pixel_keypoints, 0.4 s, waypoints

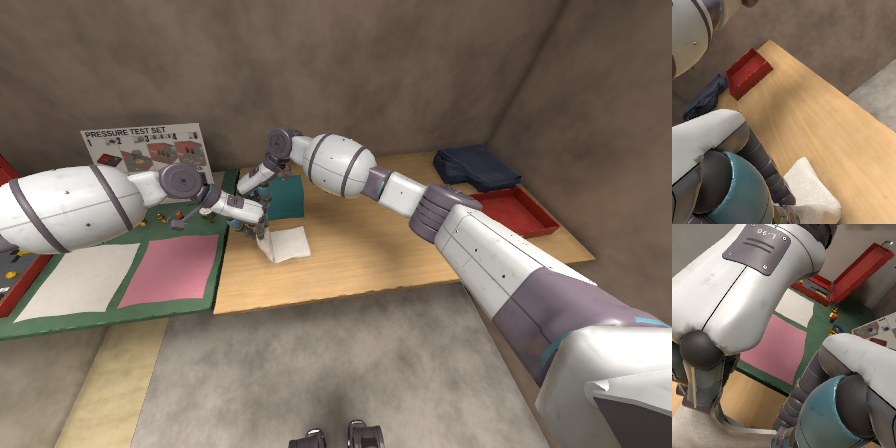R -253 -43 765, -2 71 71, -99 7 -10, 0, tips 20 47 154, 25 65 155, 9 56 79. L -241 32 706, 3 57 82, -99 11 -4, 0, tips 22 -44 154, 25 -65 155, 9 -56 78. Base. Camera 699, 0 -64 -77

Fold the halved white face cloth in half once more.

R417436505429480505423481505t504518494i503484494m500500500 L412480504421517504428516504t501482494i503517494m500500500 B500500500
